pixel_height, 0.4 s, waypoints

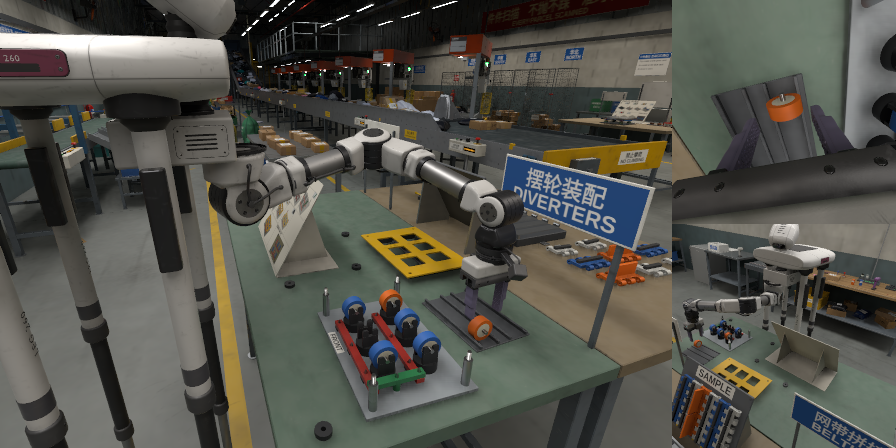R 311 454 669, 0 100 1, -93 0 -37, 63. Base. Camera 534, 0 36 93, 100 1 0

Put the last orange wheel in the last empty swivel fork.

R479325034500498500500 B500500500
